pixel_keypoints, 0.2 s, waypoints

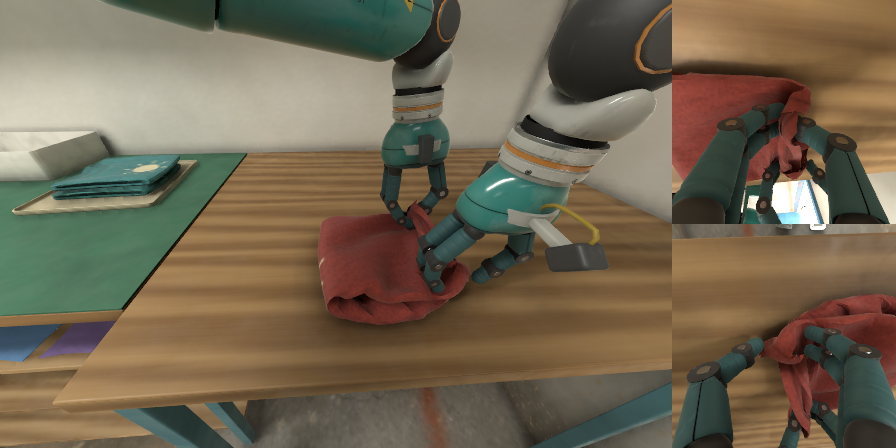R 156 64 284, -7 75 66, -100 -1 -10, 45, tips 0 -32 145, 12 30 147, -12 30 146. L 122 -12 364, 14 83 54, 99 -15 -2, 0, tips 0 10 146, 12 -6 147, -12 -5 147. Base. Head 0 36. Camera 255, 0 -81 -58

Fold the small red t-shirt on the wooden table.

R679453494648571496597573496t500500500i500501500m500501500 L578374498580486499568489499t500471483i500524487m500521488 B500500500 E500500
